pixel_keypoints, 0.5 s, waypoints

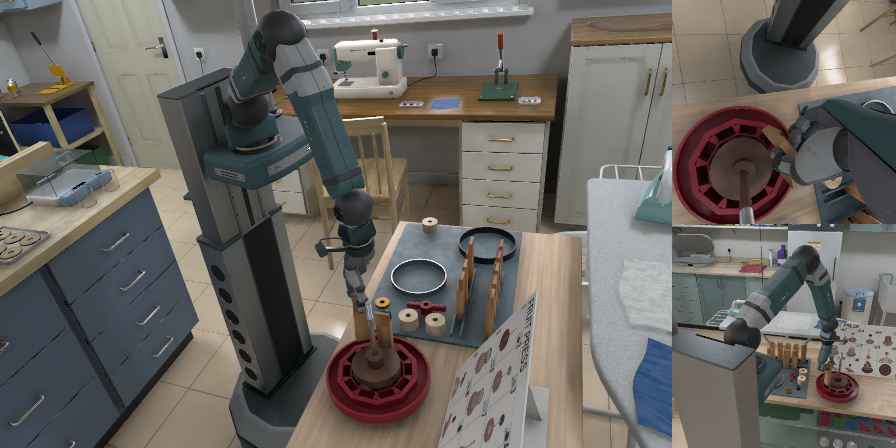R 62 183 1088, 28 96 -8, -14 13 98, 0, tips 23 55 117, 22 67 93, 4 69 100. Base. Camera 1699, -14 -84 -53

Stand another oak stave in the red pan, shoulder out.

R516559505535638506534637506t502509495i500499501m500499500 B500500500
